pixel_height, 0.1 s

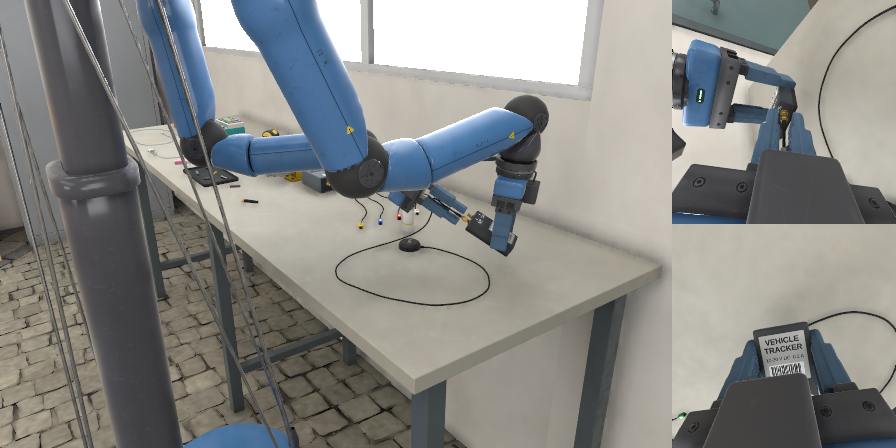R 292 409 942, -9 99 5, -42 1 -91, 54. L 211 368 965, 79 50 -36, -53 85 3, 14. Base. Camera 477, -1 37 93, 100 4 0

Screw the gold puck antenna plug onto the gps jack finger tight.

R501235068500500500490 L453210112457473520531 B500500500
